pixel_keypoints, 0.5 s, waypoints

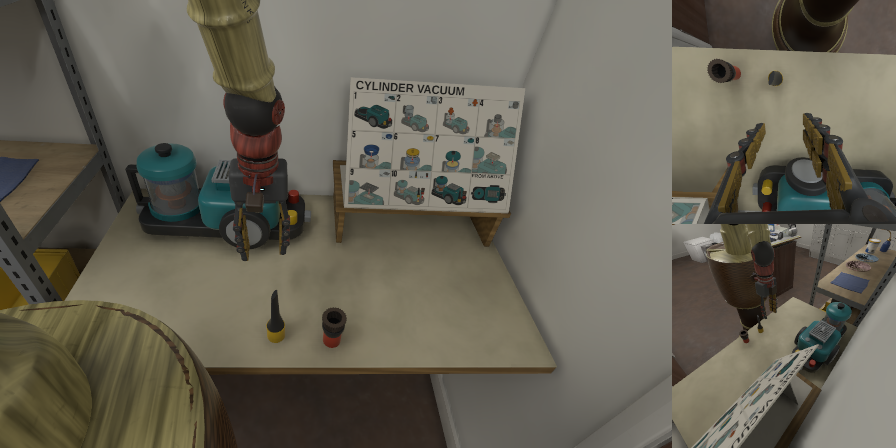R -138 40 720, -8 75 65, -99 2 -14, 58. Camera 703, 8 -75 -65

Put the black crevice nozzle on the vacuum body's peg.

R434505427459588418415571452
